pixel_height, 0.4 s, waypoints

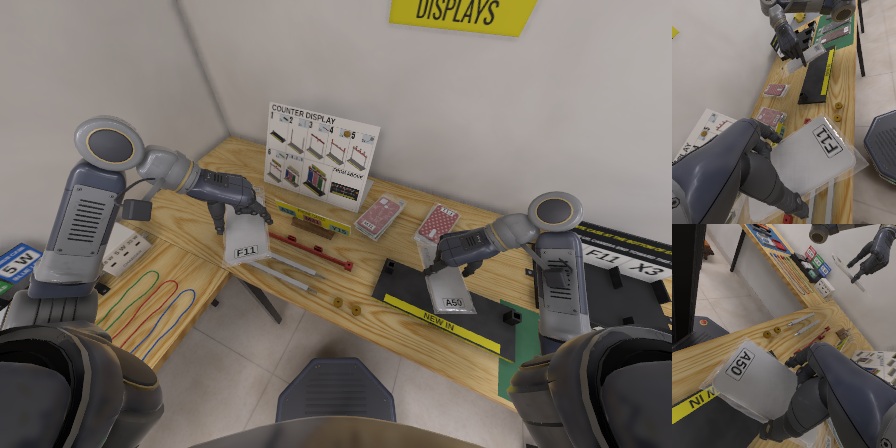R 257 504 232, 0 100 0, -100 0 0, 59, tips 15 -3 124, 15 97 126, 6 45 63, -11 43 56, -22 41 51. L -193 387 290, -1 100 0, -96 -1 -27, 61, tips 15 6 125, 15 -95 126, 6 -45 63, -10 -43 55, -22 -42 51. Base. Head 0 53. Camera 656, 0 80 60, 100 0 0

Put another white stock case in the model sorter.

R443272152500500499485t500508501i500493502m500500501r500500500l501500501 L244224268500500500484t500492502i500508501m500500500r500500500l501501500 B475466445 E501500
